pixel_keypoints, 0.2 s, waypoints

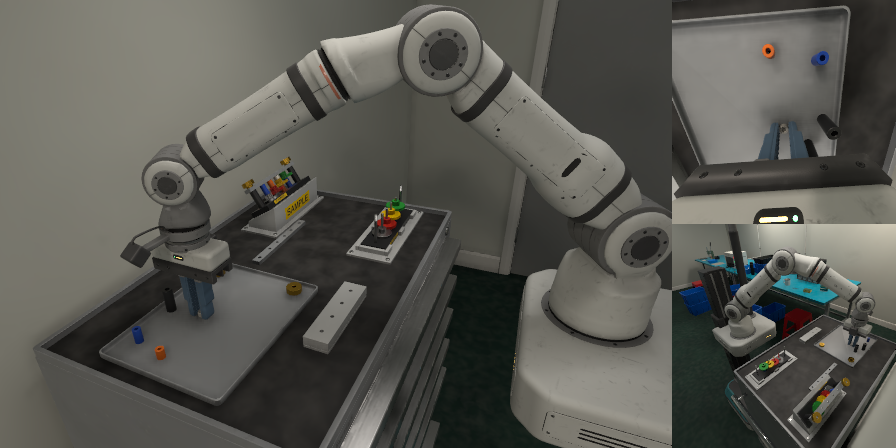R -212 132 715, 2 89 46, -91 -17 38, 13. Base. Camera 457, -2 -89 -46

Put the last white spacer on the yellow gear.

R352525501370625504360621497 B500500500
